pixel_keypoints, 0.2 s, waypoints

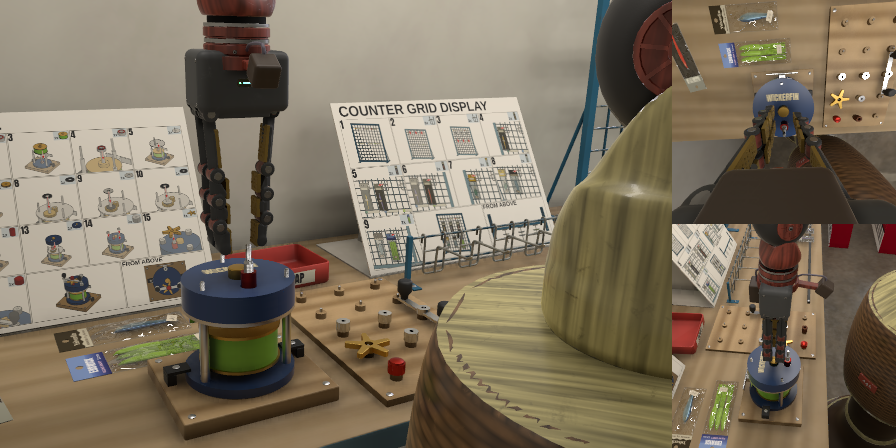R -101 4 702, -3 96 28, 89 -11 45, 29. Camera 385, 2 -96 -28

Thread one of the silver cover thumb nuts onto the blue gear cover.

R408291498390470500428464496
